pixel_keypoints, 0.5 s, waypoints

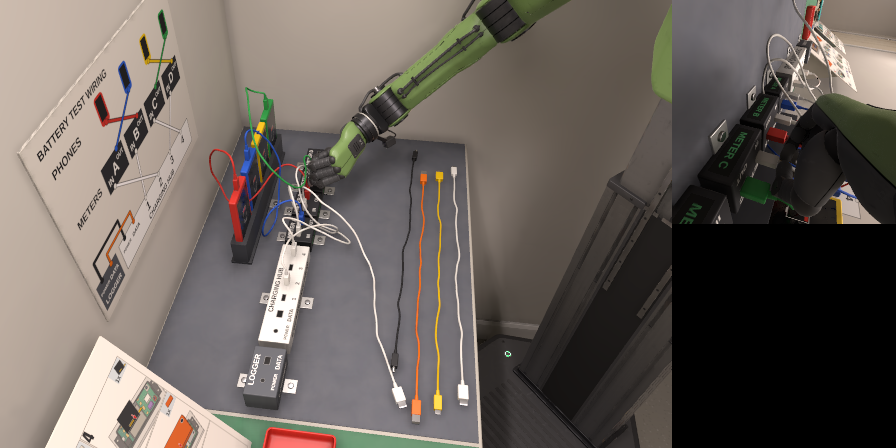R -60 -102 1148, -89 30 35, -5 70 -71, 0, tips 18 37 106, 19 53 108, 7 43 71, -10 40 63. Base. Camera 824, 0 -69 -73

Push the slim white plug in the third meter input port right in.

R522396502471422502470431502t500506497i501494496m500500495r500501495
